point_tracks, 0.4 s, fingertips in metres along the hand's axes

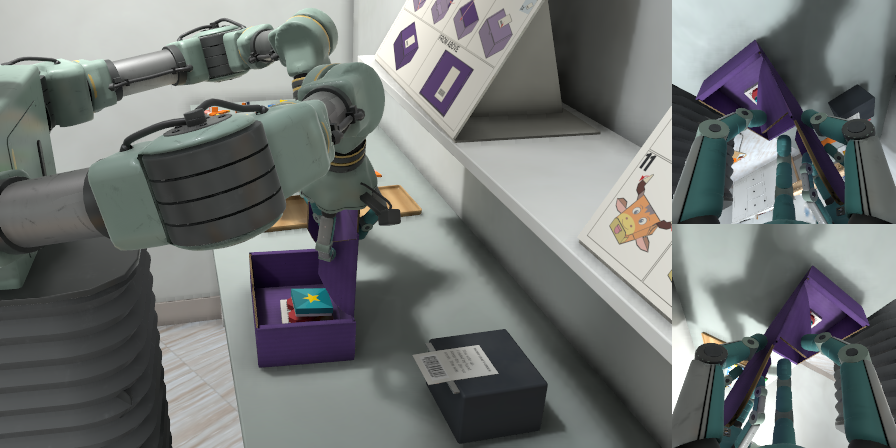R 2 13 979, -2 64 77, -98 14 -15, 36, tips 0 -30 147, 26 16 147, -15 9 147. L -18 -41 1090, 11 99 5, 99 -11 9, 37, tips 0 31 146, 26 -16 146, -15 -9 147. Base. Camera 1386, 1 -90 -44
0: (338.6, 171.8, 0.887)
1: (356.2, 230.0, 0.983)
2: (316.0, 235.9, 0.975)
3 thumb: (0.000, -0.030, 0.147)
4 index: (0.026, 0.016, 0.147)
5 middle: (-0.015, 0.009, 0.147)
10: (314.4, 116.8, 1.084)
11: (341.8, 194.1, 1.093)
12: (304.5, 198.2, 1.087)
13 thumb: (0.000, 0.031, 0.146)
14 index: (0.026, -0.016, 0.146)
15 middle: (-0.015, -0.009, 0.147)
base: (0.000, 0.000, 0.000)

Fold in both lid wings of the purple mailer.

0: (342.4, 172.1, 0.888)
1: (346.8, 232.0, 0.982)
2: (332.4, 234.1, 0.979)
3 thumb: (0.000, -0.006, 0.138)
4 index: (-0.002, -0.002, 0.133)
5 middle: (0.005, -0.002, 0.133)
10: (317.7, 117.2, 1.085)
11: (333.0, 195.7, 1.092)
12: (319.9, 197.2, 1.090)
13 thumb: (0.000, 0.014, 0.141)
14 index: (0.007, -0.004, 0.139)
15 middle: (-0.003, -0.002, 0.138)
